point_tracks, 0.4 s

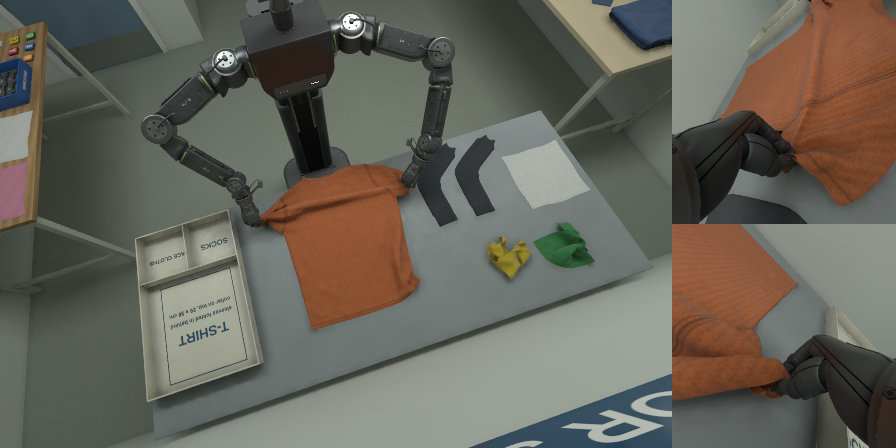R -316 -10 1253, 7 35 94, 31 88 -35, 0, tips 12 32 106, 18 44 106, 3 42 107, -11 38 102, -23 40 92. L 292 -172 1269, 7 35 93, 61 -76 24, 0, tips 12 -34 104, 18 -42 106, 3 -39 106, -11 -38 103, -24 -40 92. Base. Camera 1187, -7 -35 -93
0: (249.1, 209.2, 1.140)
1: (258.2, 218.4, 1.256)
2: (259.3, 222.7, 1.249)
3: (0.012, 0.032, 0.106)
4: (0.018, 0.044, 0.106)
5: (0.003, 0.042, 0.107)
6: (-0.011, 0.038, 0.102)
7: (-0.023, 0.040, 0.092)
10: (409.2, 167.0, 1.156)
11: (405.9, 180.2, 1.271)
12: (403.3, 183.7, 1.266)
13: (0.012, -0.034, 0.104)
14: (0.018, -0.042, 0.106)
15: (0.003, -0.039, 0.106)
16: (-0.011, -0.038, 0.103)
17: (-0.024, -0.040, 0.092)
base: (0.000, 0.000, 0.000)

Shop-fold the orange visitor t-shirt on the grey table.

0: (249.1, 208.0, 1.131)
1: (258.3, 217.3, 1.246)
2: (259.5, 221.6, 1.240)
3: (0.020, 0.078, 0.074)
4: (0.015, 0.018, 0.091)
5: (0.005, 0.025, 0.097)
6: (-0.011, 0.039, 0.102)
10: (409.2, 167.0, 1.157)
11: (405.9, 180.2, 1.271)
12: (403.3, 183.7, 1.266)
13: (0.020, -0.075, 0.075)
14: (0.014, -0.016, 0.089)
15: (0.005, -0.026, 0.097)
17: (-0.023, -0.041, 0.092)
